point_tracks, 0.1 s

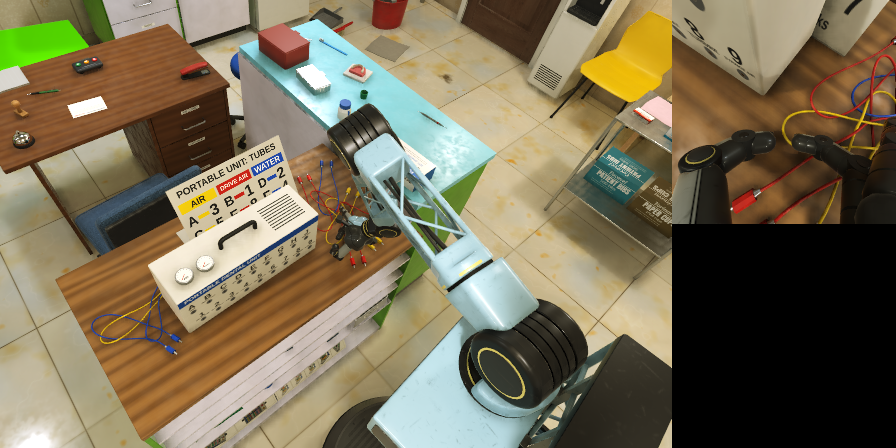R 0 65 1538, -58 27 77, 30 -81 51, 18, tips 0 -22 158, 30 125 157, 0 20 160, -30 125 157. Base. Camera 1303, 9 -59 -80
0: (356.1, 232.9, 1.446)
1: (333.3, 245.9, 1.529)
2: (336.6, 236.9, 1.548)
3: (0.000, -0.022, 0.158)
4: (0.030, 0.125, 0.157)
5: (0.000, 0.020, 0.160)
6: (-0.030, 0.125, 0.157)
base: (0.000, 0.000, 0.000)

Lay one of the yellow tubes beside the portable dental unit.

0: (352.9, 233.8, 1.464)
1: (330.6, 247.0, 1.546)
2: (333.4, 237.7, 1.565)
5: (0.000, 0.020, 0.161)
